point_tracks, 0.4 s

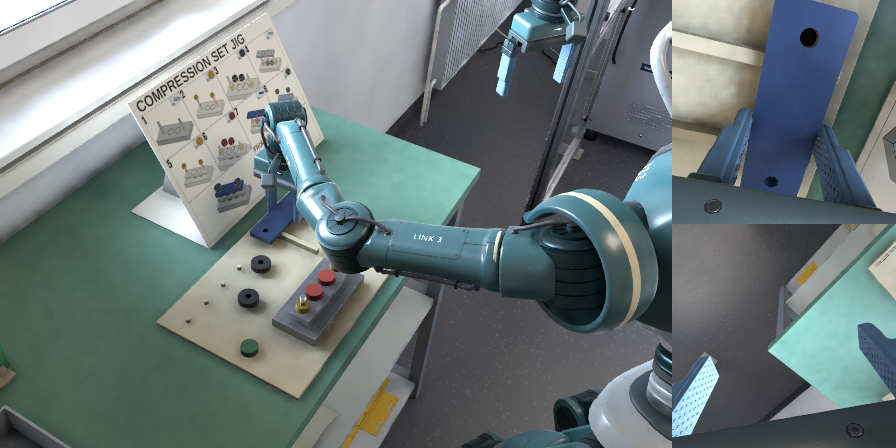R 332 -242 1192, -5 74 67, -90 26 -35, 110. L -98 -27 1358, -5 74 67, -87 -37 34, 48. Base. Camera 933, 5 -74 -67
0: (549.5, 13.5, 1.112)
1: (561.4, 72.9, 1.215)
2: (499.8, 87.1, 1.170)
10: (284.3, 158.9, 1.278)
11: (269.3, 202.8, 1.370)
12: (298.9, 215.4, 1.347)
base: (0.000, 0.000, 0.000)

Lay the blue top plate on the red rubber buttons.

0: (549.7, 13.4, 1.111)
1: (561.5, 72.9, 1.215)
2: (499.9, 87.1, 1.169)
10: (285.0, 147.3, 1.258)
11: (271.8, 193.3, 1.347)
12: (297.3, 204.1, 1.328)
